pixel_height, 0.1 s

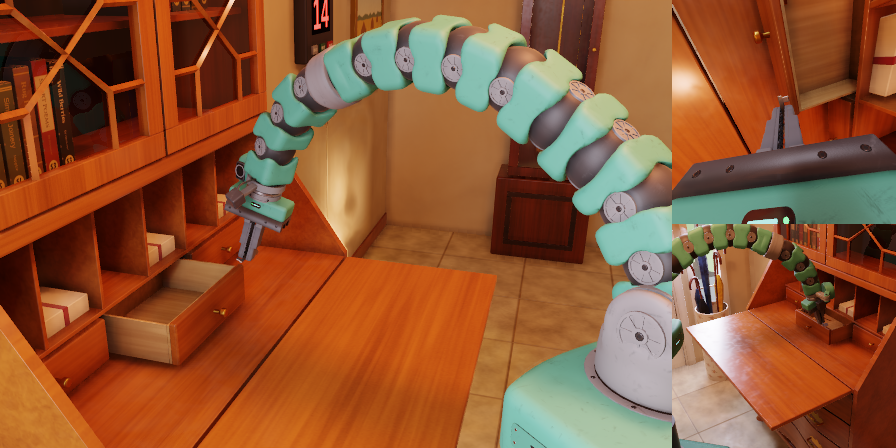R -162 484 1179, -28 96 10, -91 -29 28, 5. Camera 604, 0 34 94, 100 0 0

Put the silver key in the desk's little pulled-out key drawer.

R217256117500500501496
